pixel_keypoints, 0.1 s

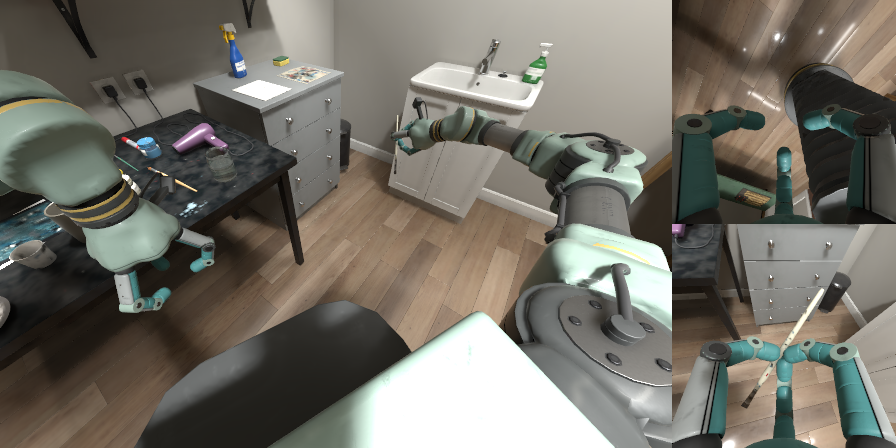R 204 -284 792, -52 -16 84, 86 -7 51, 4, tips 0 -13 132, 7 4 132, -7 5 132. L -252 84 376, 0 67 74, 89 -34 31, 46, tips 0 31 133, 27 -15 133, -27 -15 132. Base. Head -28 48. Camera 1277, 0 -67 -75

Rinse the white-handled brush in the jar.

R599335445565344453568344446t500503498i496498497m504497497 L292504499361566498320590502t500500500i499500500m501500500 B500500500 E500500
